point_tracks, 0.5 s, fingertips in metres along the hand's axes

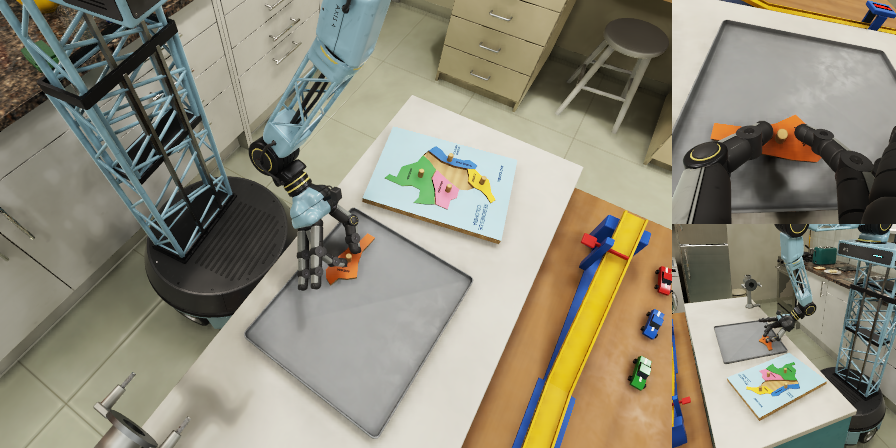R 24 65 971, 56 80 23, -61 58 -54, 25, tips 0 -25 176, 30 125 157, 0 23 178, -30 122 159. Camera 1698, 0 -53 -85
0: (315.4, 209.3, 0.944)
1: (351.2, 245.5, 0.983)
2: (339.4, 257.7, 0.959)
3 thumb: (0.000, -0.025, 0.176)
4 index: (0.030, 0.125, 0.157)
5 middle: (0.000, 0.023, 0.178)
6 ring: (-0.030, 0.122, 0.159)

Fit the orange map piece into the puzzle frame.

0: (315.5, 210.4, 0.948)
1: (347.9, 249.7, 0.981)
2: (342.7, 255.1, 0.970)
3 thumb: (0.000, -0.015, 0.176)
4 index: (0.030, 0.124, 0.157)
5 middle: (0.000, 0.012, 0.178)
6 ring: (-0.030, 0.125, 0.156)
